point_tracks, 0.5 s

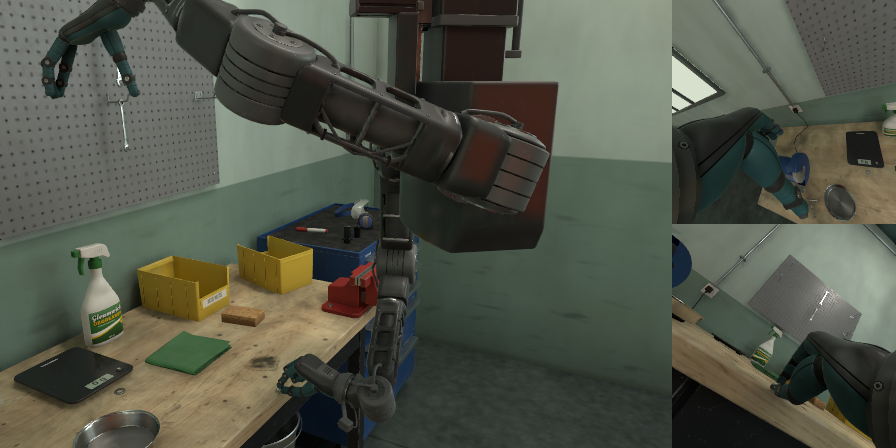R -117 360 1152, -73 45 52, -51 -86 4, 0, tips 15 38 124, 17 51 125, 7 44 69, -10 40 61. L -390 -218 839, 0 96 26, 99 -4 15, 96, tips 15 12 123, 21 -106 124, 4 -106 125, -13 -107 122. Base. Camera 670, 0 -96 -26
0: (320.7, 368.1, 1.089)
1: (284.6, 388.4, 1.151)
2: (280.1, 380.6, 1.152)
3: (0.015, 0.038, 0.124)
4: (0.017, 0.051, 0.125)
5: (0.007, 0.044, 0.069)
6: (-0.010, 0.040, 0.061)
10: (85.2, 9.3, 0.807)
11: (132.2, 88.5, 0.848)
12: (56.6, 88.8, 0.830)
13: (0.015, 0.012, 0.123)
14: (0.021, -0.106, 0.124)
15: (0.004, -0.106, 0.125)
16: (-0.013, -0.107, 0.122)
base: (0.000, 0.000, 0.000)

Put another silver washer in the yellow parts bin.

0: (316.9, 347.4, 1.080)
1: (284.6, 374.2, 1.141)
2: (279.4, 366.7, 1.143)
3: (0.016, 0.048, 0.121)
4: (0.019, 0.041, 0.121)
5: (0.007, 0.044, 0.063)
6: (-0.010, 0.041, 0.057)
10: (85.1, 9.2, 0.807)
11: (132.1, 88.5, 0.848)
12: (56.5, 88.7, 0.831)
